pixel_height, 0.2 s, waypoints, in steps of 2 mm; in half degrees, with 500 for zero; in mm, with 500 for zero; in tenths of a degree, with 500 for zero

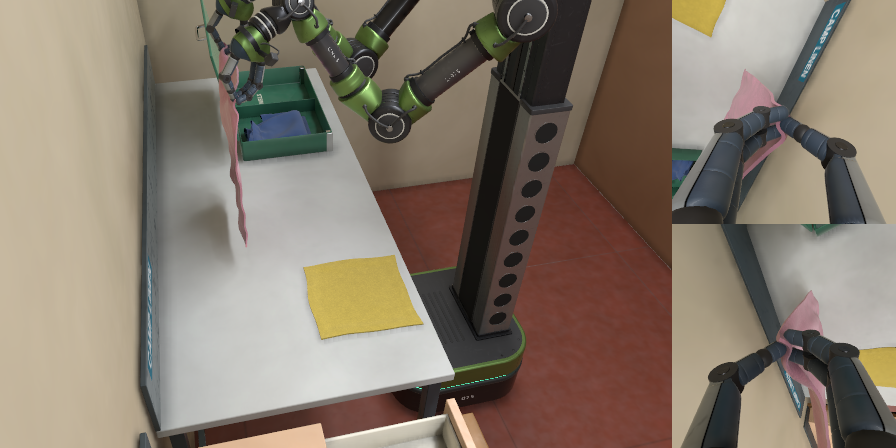R -277 663 1468, -34 94 0, 94 34 0, 0, tips 0 -5 141, 12 8 144, -12 9 144. L -215 660 1209, -34 91 -25, -73 -42 -54, 0, tips 0 3 141, 12 -4 143, -12 -7 144. Base. Camera 1953, 0 65 76, 100 -1 0

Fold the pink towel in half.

R223048642499500500500t500521487i500482491m500482491 L235098644502501500500t500478485i500517491m500520489 B500500500
